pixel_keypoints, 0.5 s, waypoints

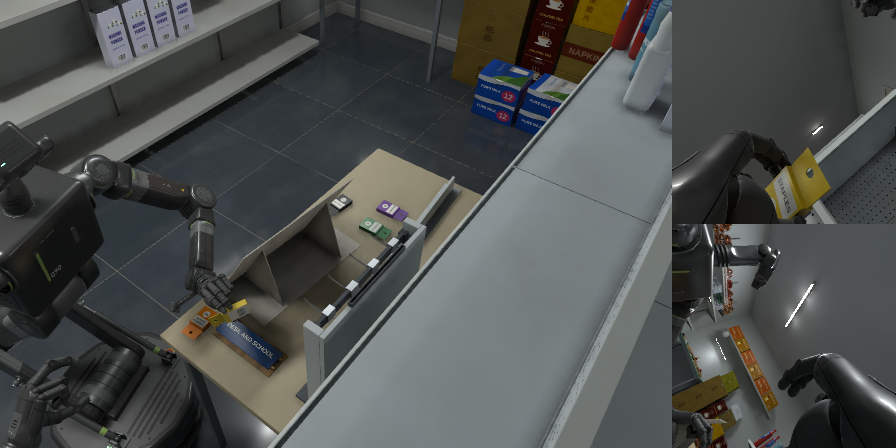R -491 300 1005, 59 -27 76, -23 -96 -17, 63, tips 15 8 124, 24 86 125, 7 86 125, -10 40 66, -22 39 59. L -267 219 1317, 70 55 -46, 10 56 82, 45, tips 14 -15 124, 23 -75 125, 6 -75 125, -10 -43 55, -22 -42 51. Base. Camera 1279, 0 -70 -71

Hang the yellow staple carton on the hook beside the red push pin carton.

R175786500248766501235703500t500500500i500500500m500500500r500500500l501500499 L380583496405641487411620508t500488498i499506499m499506498r500500500l501500501 B500500500
